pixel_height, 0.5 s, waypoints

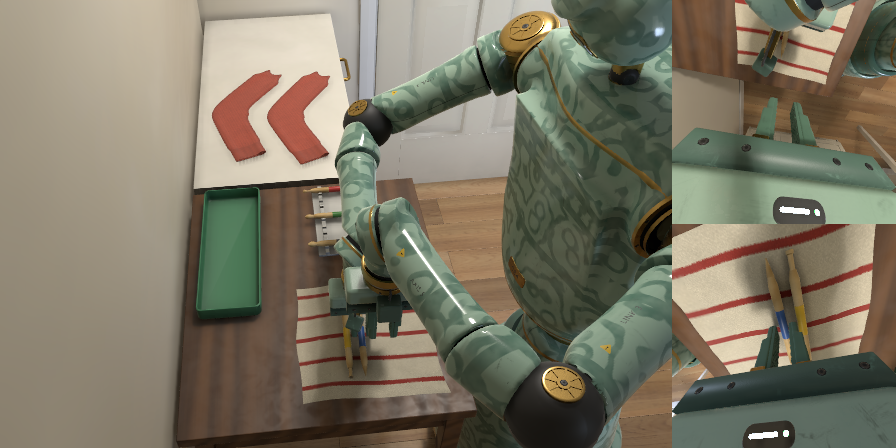R 36 976 692, 1 100 0, -100 1 -6, 15. L 61 803 570, 0 100 1, 100 0 7, 20. Base. Camera 1006, -1 71 70, 100 1 0

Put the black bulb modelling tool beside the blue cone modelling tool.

R358296068500534500503 L382327203
